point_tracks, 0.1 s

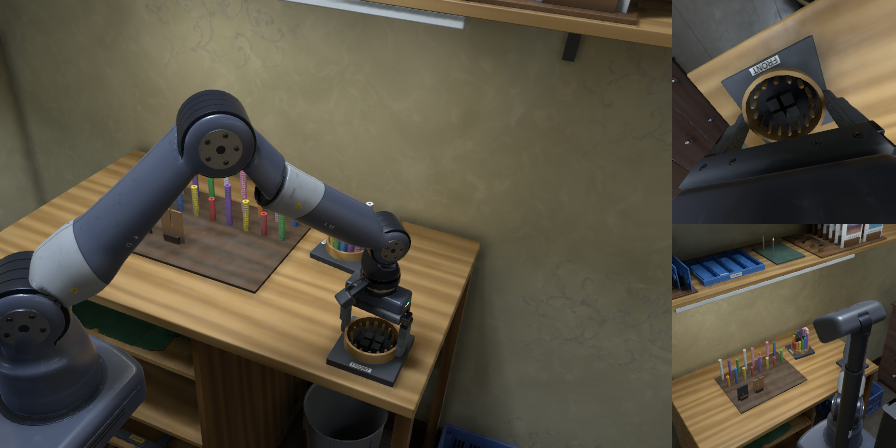R 68 208 1123, -6 83 55, -86 -32 39, 103. Base. Camera 831, 5 -83 -55
0: (377.9, 285.1, 1.057)
1: (401.8, 348.8, 1.099)
2: (342.7, 322.5, 1.147)
base: (0.000, 0.000, 0.000)

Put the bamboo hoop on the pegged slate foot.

0: (377.1, 288.6, 1.061)
1: (400.4, 351.7, 1.103)
2: (342.7, 325.9, 1.151)
